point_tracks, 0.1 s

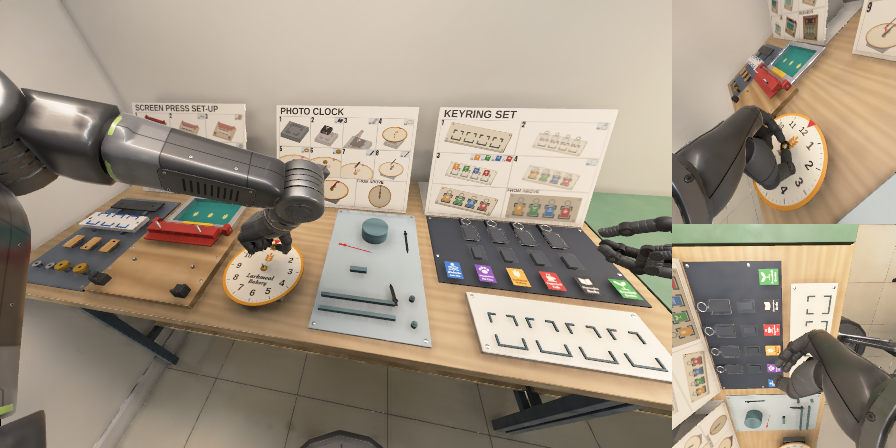R 451 27 366, -55 -7 84, 35 89 30, 10, tips 15 35 124, 23 59 125, 6 59 125, -10 41 66, -22 39 60. L -139 57 500, 1 72 69, 92 27 -29, 5, tips 18 -32 107, 18 -59 108, 7 -45 63, -10 -42 56, -22 -42 51. Base. Head 10 32. Camera 1254, -3 -74 -68
0: (769.5, 251.9, 0.266)
1: (610.7, 231.3, 0.362)
2: (610.4, 246.9, 0.371)
3: (0.015, 0.035, 0.124)
4: (0.023, 0.059, 0.125)
5: (0.006, 0.059, 0.125)
6: (-0.010, 0.041, 0.066)
7: (-0.022, 0.039, 0.060)
10: (259.7, 207.2, 0.417)
11: (277.4, 250.4, 0.496)
12: (268.1, 247.1, 0.504)
13: (0.018, -0.032, 0.107)
14: (0.018, -0.059, 0.108)
15: (0.007, -0.045, 0.063)
16: (-0.010, -0.042, 0.056)
17: (-0.022, -0.042, 0.051)
base: (0.000, 0.000, 0.000)
head: (0.173, 0.559)

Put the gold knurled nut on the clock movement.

0: (770.1, 251.6, 0.266)
1: (611.0, 231.1, 0.362)
2: (610.7, 246.6, 0.370)
6: (-0.010, 0.040, 0.066)
7: (-0.021, 0.039, 0.060)
10: (247.5, 217.8, 0.411)
11: (266.4, 259.6, 0.491)
12: (258.3, 257.7, 0.495)
13: (0.018, -0.037, 0.104)
14: (0.019, -0.053, 0.105)
15: (0.007, -0.044, 0.063)
16: (-0.011, -0.042, 0.056)
head: (0.172, 0.559)
